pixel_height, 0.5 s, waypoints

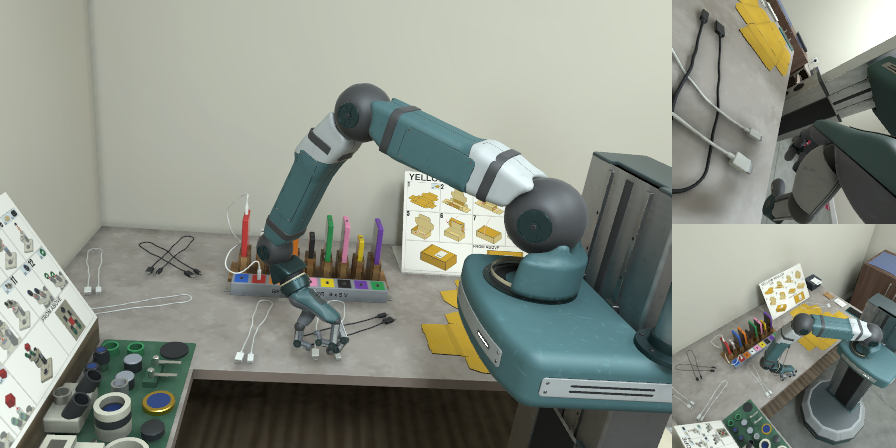R 27 674 977, -3 95 -31, 97 -5 -25, 18, tips 17 24 106, 17 70 108, 6 43 74. Base. Camera 707, 4 37 93, 100 -10 0

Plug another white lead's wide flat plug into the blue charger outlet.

R315351022493499502493t501508498i501493498m500500498 B500500500
